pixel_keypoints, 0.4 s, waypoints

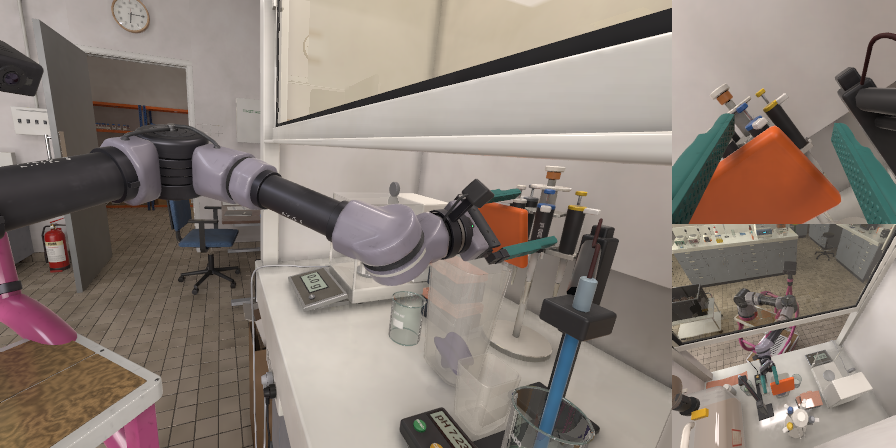R 299 -10 469, 94 -15 31, 29 83 -48, 80. Camera 404, 6 -97 -24

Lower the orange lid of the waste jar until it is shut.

R631510508673458510712536510
